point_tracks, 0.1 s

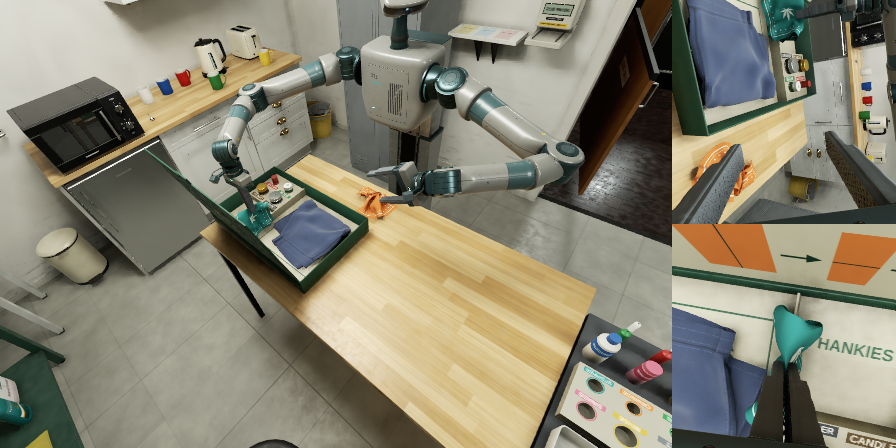R -338 -61 1255, 19 75 64, -72 -34 60, 3. L 139 -123 1043, -59 -5 80, -47 -79 -39, 90. Base. Camera 978, -11 -67 -74
0: (239.0, 182.9, 1.179)
1: (252.1, 208.6, 1.248)
2: (248.8, 206.9, 1.262)
10: (404.7, 184.0, 0.947)
11: (369.9, 171.7, 1.022)
12: (383.6, 199.6, 1.065)
base: (0.000, 0.000, 0.000)

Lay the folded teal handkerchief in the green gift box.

0: (236.8, 182.7, 1.192)
1: (250.5, 208.3, 1.259)
2: (247.7, 206.9, 1.272)
10: (404.8, 184.1, 0.947)
11: (369.9, 171.8, 1.022)
12: (383.6, 199.6, 1.065)
